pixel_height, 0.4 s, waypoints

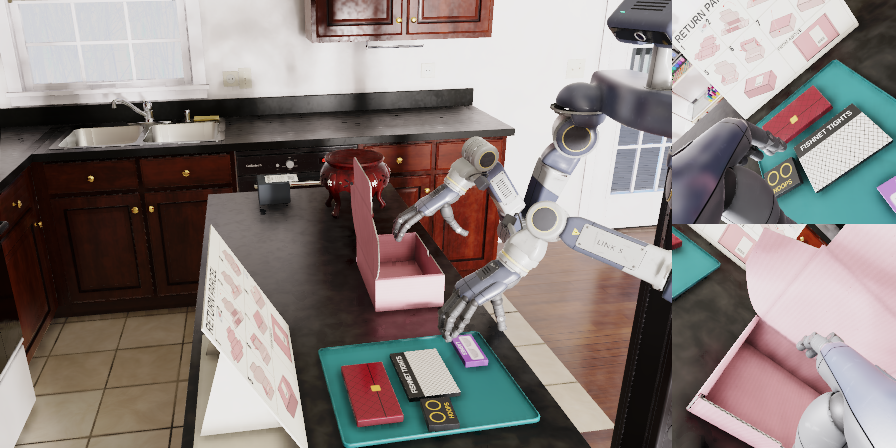R 223 608 1402, 0 100 0, -99 0 -13, 96, tips 15 -36 106, 21 130 107, 4 130 108, -13 131 105, -31 125 83. L 243 608 1000, 0 100 0, 99 0 12, 91, tips 15 7 124, 21 -97 127, 4 -101 126, -13 -102 122, -27 -98 106. Base. Camera 750, -1 37 93, 100 2 0

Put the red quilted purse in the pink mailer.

R430239142t500500500i500500501m500500501r500500500l500500500 L473326142500500500501t500500501i500496498m500500500r500500500l499497498 B523594517
